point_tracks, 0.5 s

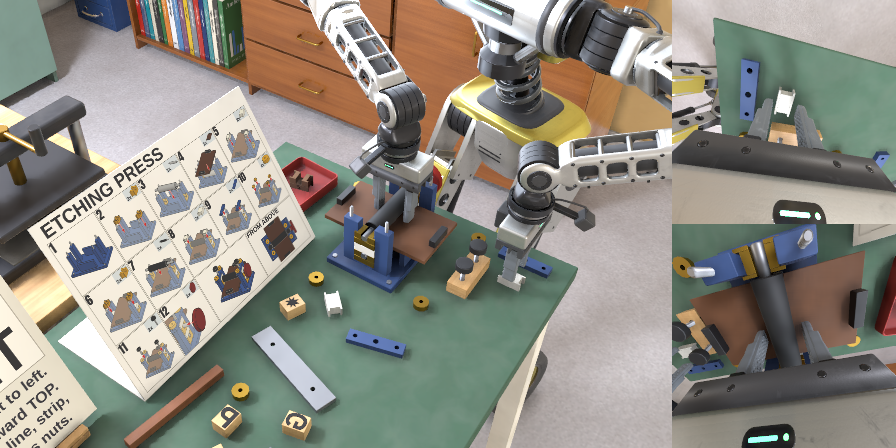R 100 -28 1272, 0 73 68, -81 -39 43, 48. L 297 70 1222, -1 73 68, -57 55 -60, 32. Base. Camera 1761, 0 -73 -68
0: (396.8, 151.0, 1.190)
1: (410.1, 214.4, 1.257)
2: (376.4, 199.2, 1.286)
10: (527.4, 211.0, 1.140)
11: (507.4, 274.3, 1.206)
12: (520.7, 255.9, 1.237)
base: (0.000, 0.000, 0.000)

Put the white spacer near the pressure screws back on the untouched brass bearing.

0: (391.6, 115.9, 1.170)
1: (404.9, 182.6, 1.236)
2: (371.6, 167.2, 1.267)
10: (527.4, 210.8, 1.140)
11: (507.4, 274.1, 1.206)
12: (520.8, 255.8, 1.237)
